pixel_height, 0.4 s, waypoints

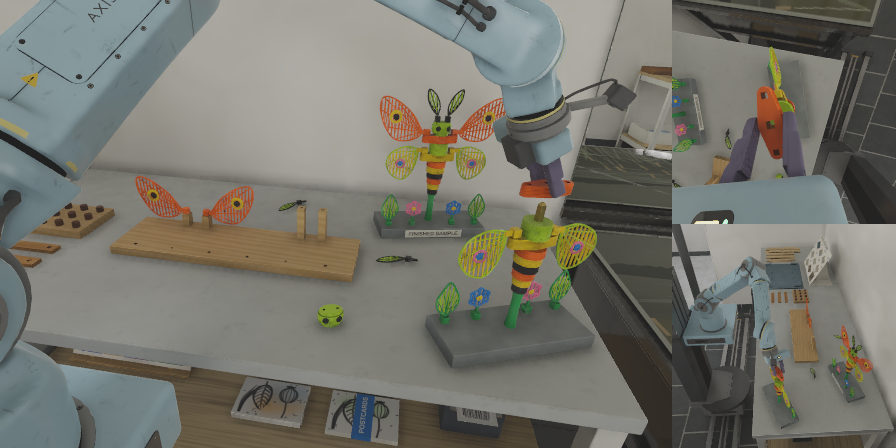R 290 199 528, 48 87 13, 23 1 -97, 27. Base. Camera 464, 2 45 89, 100 -4 0

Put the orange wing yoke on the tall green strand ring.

R551189258499500500498 B500500500
